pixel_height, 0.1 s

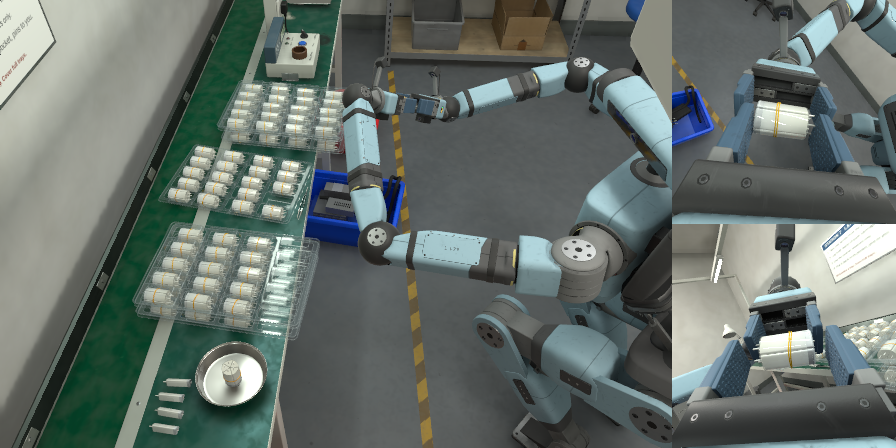R 195 933 1346, -74 -47 -48, -64 26 72, 82. L 172 922 1329, 75 44 50, 64 -25 -73, 61. Camera 1119, -1 73 69, 100 1 0

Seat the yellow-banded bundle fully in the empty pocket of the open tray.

R410102185 L400103198500500500490
